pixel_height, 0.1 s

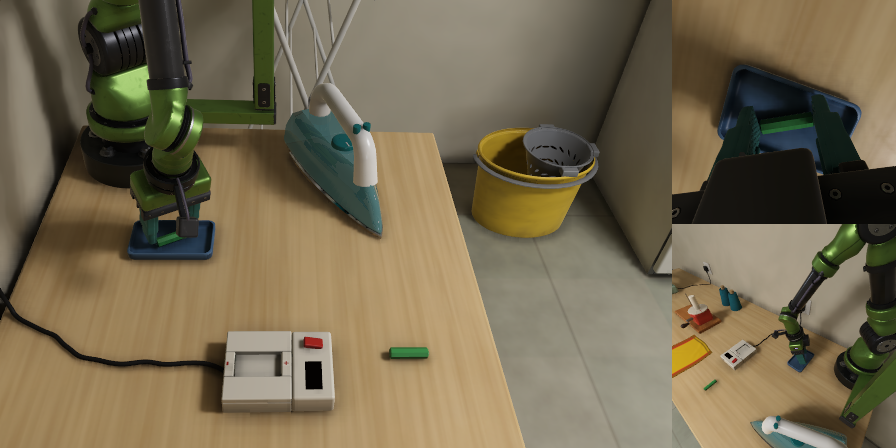R -203 651 720, -17 95 26, 84 0 54, 48. Camera 681, 4 66 75, 100 -6 0

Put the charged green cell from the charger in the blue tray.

R168225030500500500516
